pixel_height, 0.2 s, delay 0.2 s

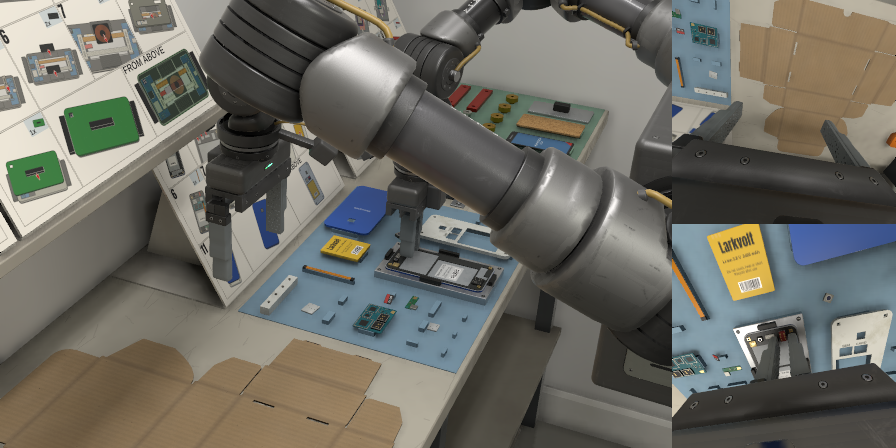R 140 793 1367, 0 100 0, 40 0 92, 14. L -77 608 1038, 0 100 0, -43 0 -90, 110. Base. Camera 823, 2 49 87, 100 -4 0

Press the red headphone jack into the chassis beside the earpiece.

R406241033500500500500
